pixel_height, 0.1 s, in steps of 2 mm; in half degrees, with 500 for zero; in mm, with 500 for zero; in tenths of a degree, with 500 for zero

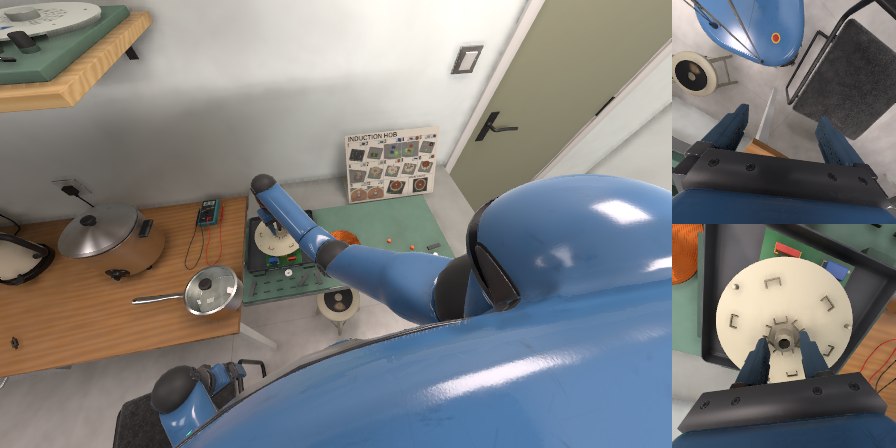R -218 718 481, 0 100 -1, -77 0 -64, 42. L -307 759 -14, 0 100 0, -79 0 -62, 94. Base. Camera 1620, 0 82 57, 100 0 0

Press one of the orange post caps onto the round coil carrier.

R282222466500500500486 L223385430 B500500500
